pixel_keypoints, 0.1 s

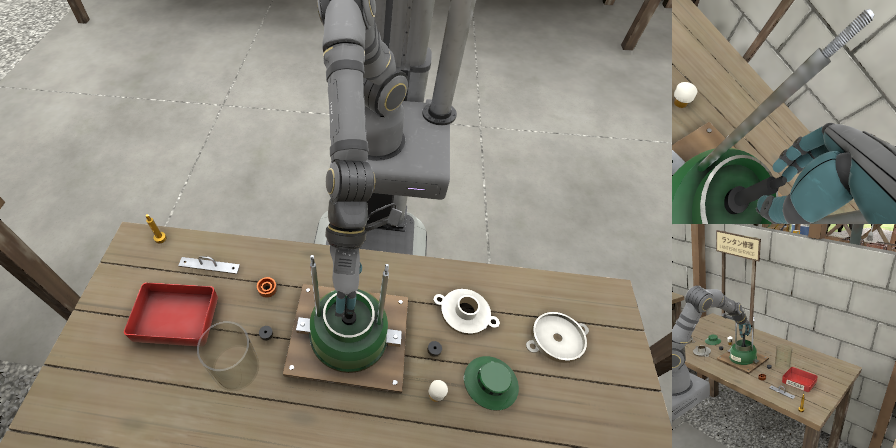R 22 131 779, 2 60 80, -15 79 -59, 27, tips 13 20 104, 18 59 106, 3 59 105. Base. Camera 868, -2 -60 -80

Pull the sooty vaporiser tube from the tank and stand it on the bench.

R512564520513601515510631520t500499500i500500500m500500500 B500500500
